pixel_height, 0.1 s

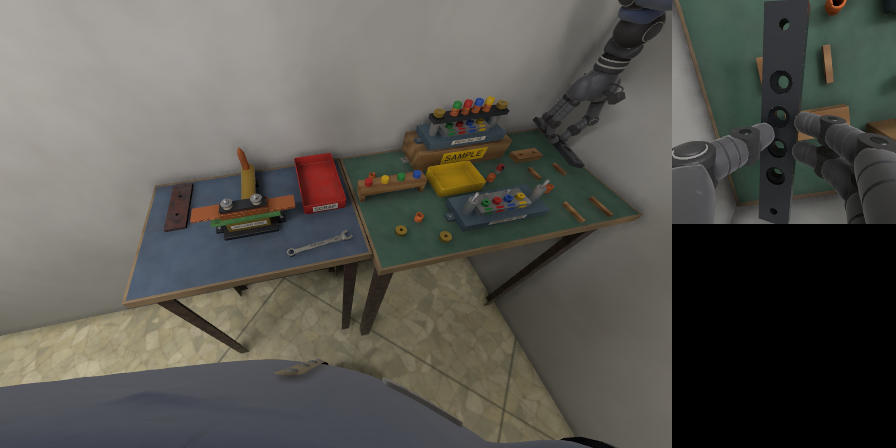R 676 459 676, 2 100 -4, -100 2 1, 18, tips 0 -21 177, 15 19 177, -15 19 176. Base. Camera 555, 0 80 60, 100 1 0

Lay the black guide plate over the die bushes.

R558133117501522500485t500536480i500472488m500478491 B500500500
